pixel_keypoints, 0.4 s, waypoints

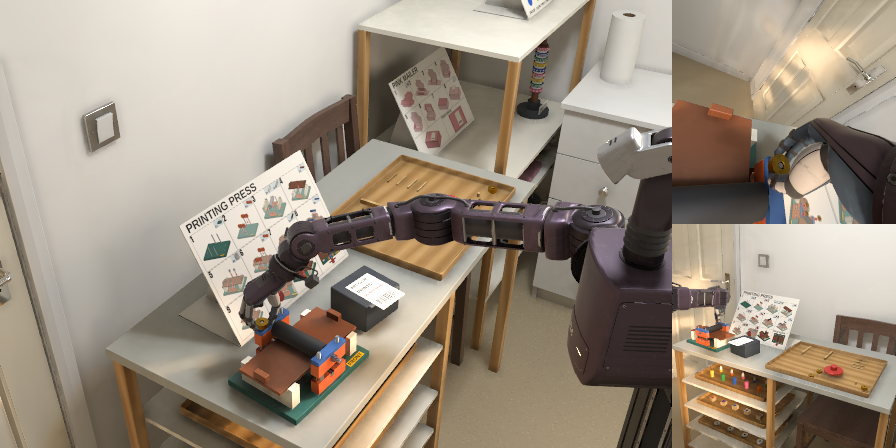R -153 203 1579, -1 84 54, -95 17 -28, 20, tips 13 24 104, 20 56 105, 5 56 105, -8 33 53, -18 33 48. Base. Camera 1153, 0 -84 -55

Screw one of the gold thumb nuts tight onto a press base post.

R423575500432644497421645502t503525490i498485495m499486494r500500497l500500498 B500500500
